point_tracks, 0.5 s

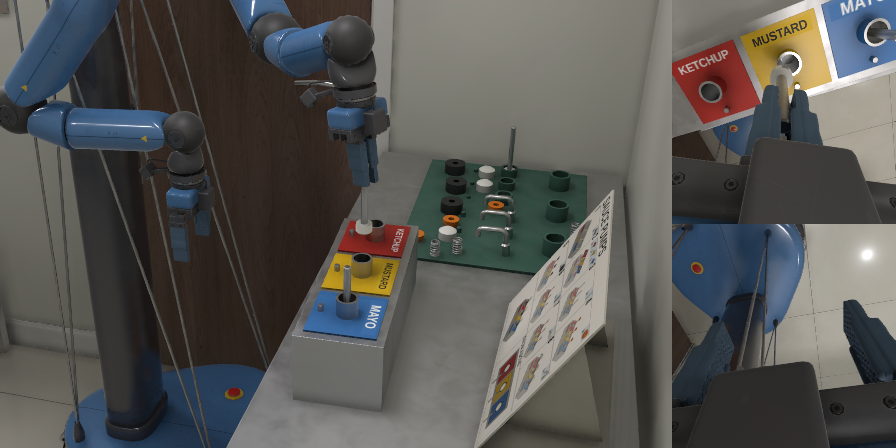R -273 33 1708, -1 88 47, -25 45 -86, 94. L 48 -77 1464, 13 92 36, -67 35 -65, 11. Base. Camera 925, 1 -88 -47
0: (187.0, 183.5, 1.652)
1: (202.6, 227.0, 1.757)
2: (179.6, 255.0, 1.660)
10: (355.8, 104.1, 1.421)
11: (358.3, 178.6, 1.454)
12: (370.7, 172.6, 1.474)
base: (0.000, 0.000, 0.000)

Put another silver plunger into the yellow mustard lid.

0: (187.1, 183.2, 1.653)
1: (202.8, 226.7, 1.758)
2: (179.7, 254.7, 1.660)
10: (354.2, 124.6, 1.429)
11: (358.3, 197.2, 1.465)
12: (366.4, 193.3, 1.478)
